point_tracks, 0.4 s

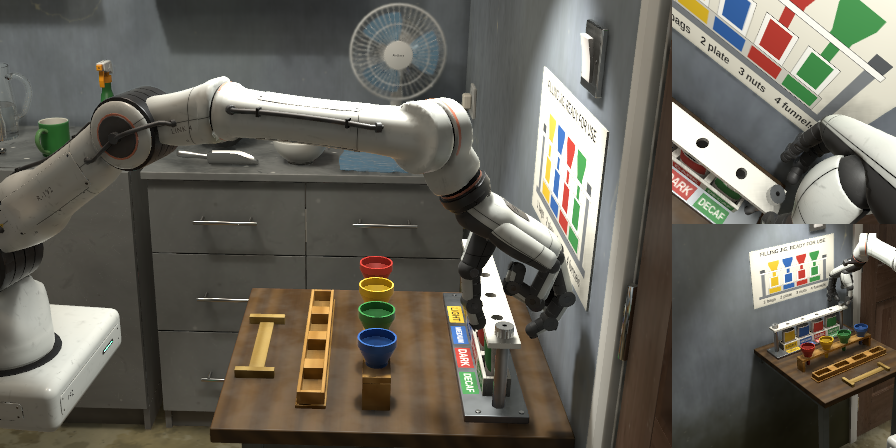R 229 127 1206, -6 92 38, 100 4 7, 66, tips 21 30 177, 29 133 181, 6 103 178, -14 61 79, -31 60 72. Base. Camera 694, 1 -94 -35
0: (516.7, 235.3, 1.160)
1: (473.0, 315.5, 1.203)
2: (535.3, 317.6, 1.209)
3: (0.021, 0.030, 0.177)
4: (0.029, 0.133, 0.181)
5: (0.006, 0.103, 0.178)
6: (-0.014, 0.061, 0.079)
7: (-0.031, 0.060, 0.072)
base: (0.000, 0.000, 0.000)

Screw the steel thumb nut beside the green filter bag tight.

0: (526.4, 228.9, 1.162)
1: (471.8, 306.0, 1.199)
2: (537.0, 314.9, 1.209)
3: (0.022, 0.031, 0.176)
4: (0.030, 0.145, 0.178)
5: (0.006, 0.102, 0.178)
6: (-0.015, 0.061, 0.080)
